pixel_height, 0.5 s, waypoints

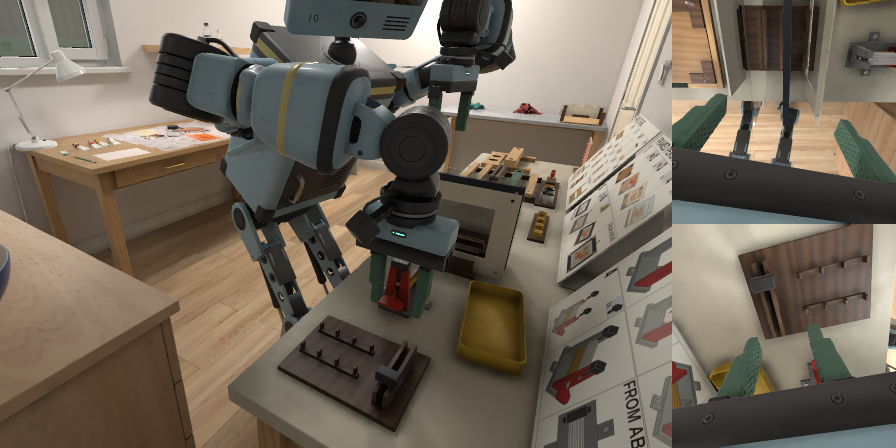R 90 291 403, 0 100 1, -85 -1 52, 48. L 235 133 781, 0 100 0, -69 0 -72, 110. Base. Camera 421, 1 42 91, 100 -3 0

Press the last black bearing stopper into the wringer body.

R391348089499500501500 L446127288 B500500500
